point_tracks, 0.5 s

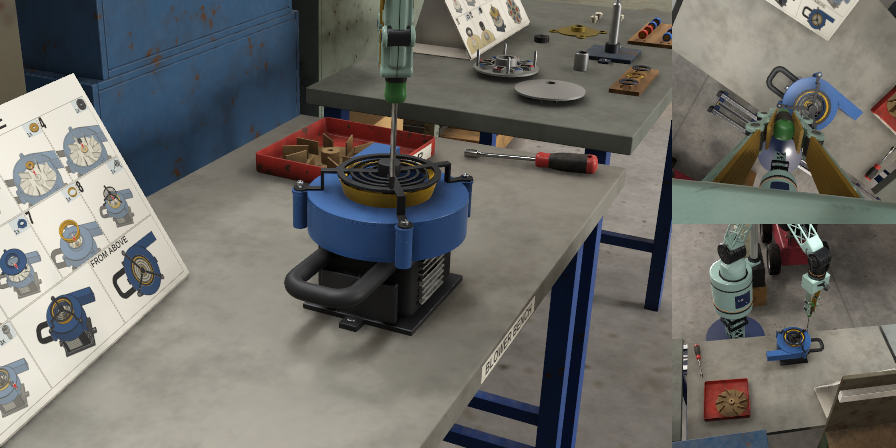R 64 -187 1071, 0 92 40, -2 -40 92, 30. Base. Camera 603, 0 -92 -40
0: (397.5, -66.8, 1.023)
1: (396.2, 54.4, 1.048)
2: (392.6, 43.2, 1.094)
base: (0.000, 0.000, 0.000)

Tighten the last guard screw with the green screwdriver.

0: (367.9, -71.4, 1.047)
1: (372.8, 43.1, 1.089)
2: (359.5, 40.0, 1.102)
